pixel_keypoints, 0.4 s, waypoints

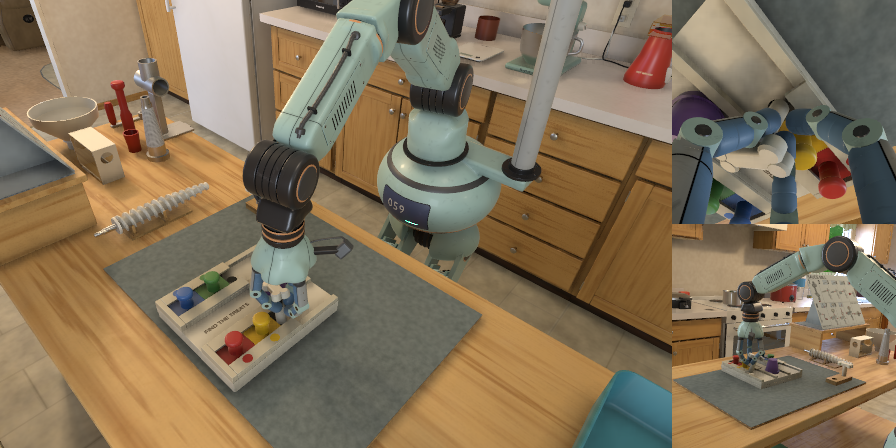R -82 130 723, -6 77 64, -36 58 -73, 7, tips 0 -11 145, 9 5 144, -11 6 145. Base. Camera 626, 3 -79 -61

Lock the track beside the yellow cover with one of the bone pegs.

R449541497451611498446626503t500502501i498499502m502499501 B500500500
